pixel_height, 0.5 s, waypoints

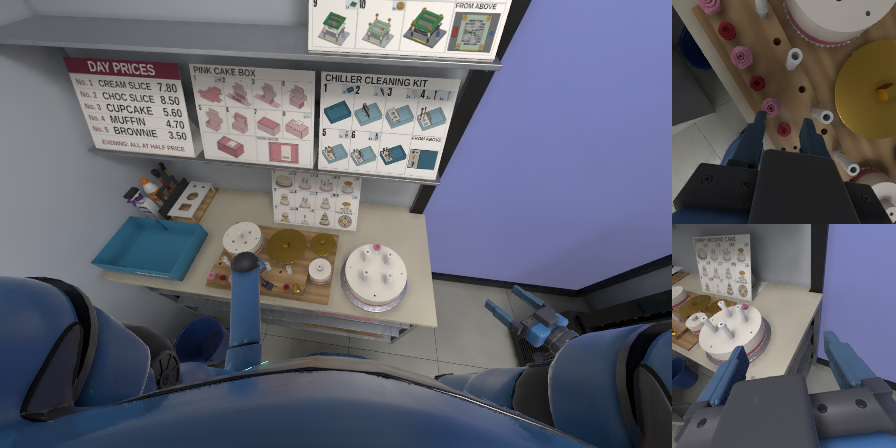R 483 649 197, -36 40 84, 92 -1 40, 94. L -318 820 343, -23 94 26, 74 -1 67, 43. Base. Camera 941, 0 82 58, 100 0 0

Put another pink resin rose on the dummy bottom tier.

R503297291 L250278083500499501500 B500500500
